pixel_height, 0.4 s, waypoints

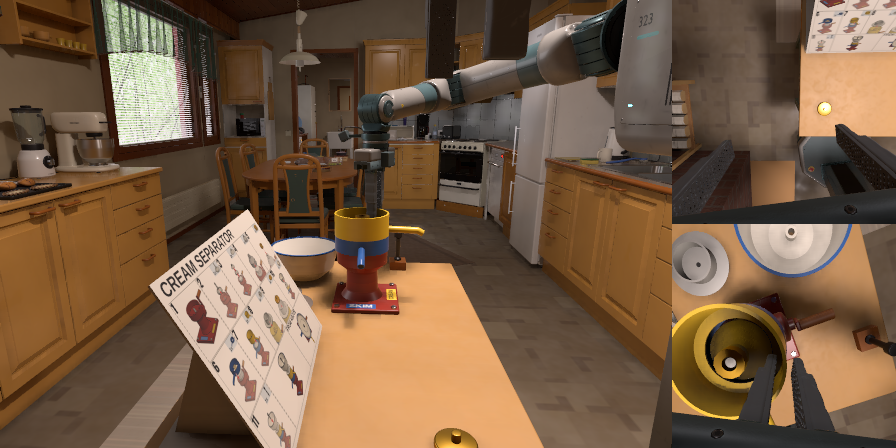R 96 242 1087, 0 100 0, 56 0 83, 20. L 99 -45 354, 0 100 0, -6 0 100, 128. Base. Camera 449, 0 24 97, 100 1 0

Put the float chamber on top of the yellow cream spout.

R372191263500500500500 L465053494500500500500 B500500500
